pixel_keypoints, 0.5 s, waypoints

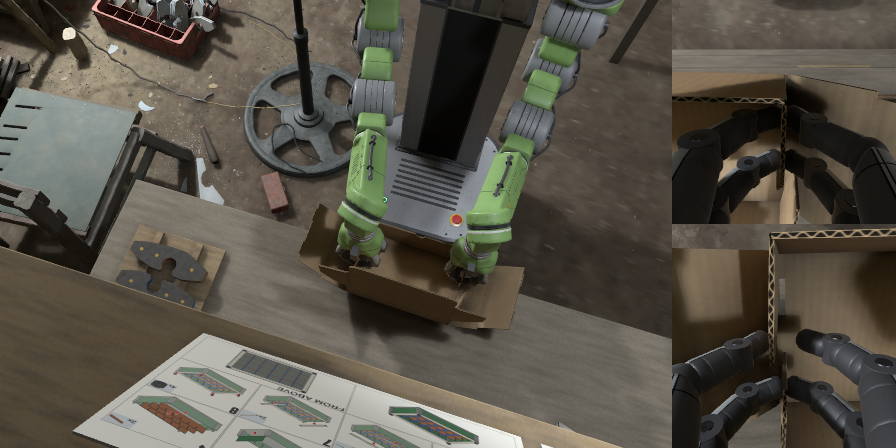R 54 69 1432, 1 39 92, 94 30 -14, 17, tips 18 -16 146, 18 17 147, -18 7 143, -18 -7 143. L 286 107 1414, 1 41 91, 94 30 -15, 0, tips 19 6 146, 18 -8 146, -18 -7 147, -18 6 147. Base. Camera 1400, -2 -38 -92

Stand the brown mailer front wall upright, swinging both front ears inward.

R524515501519543500528546502t501534484i500480493m500488494r500512494 L637540500631573500623568500t500484492i500522487m500524488r500476487 B500500500
